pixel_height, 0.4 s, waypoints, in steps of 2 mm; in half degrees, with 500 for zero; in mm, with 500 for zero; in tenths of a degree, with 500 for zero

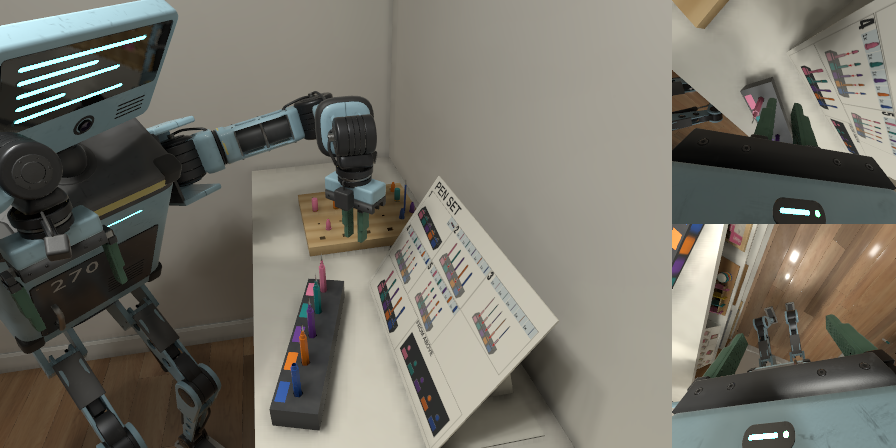R -386 425 487, 0 100 0, -62 0 -79, 110. L 19 510 754, 0 100 0, 79 0 -62, 22. Base. Camera 1489, -2 54 84, 100 4 0

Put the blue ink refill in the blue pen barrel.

R079295533 L381197490500508500500
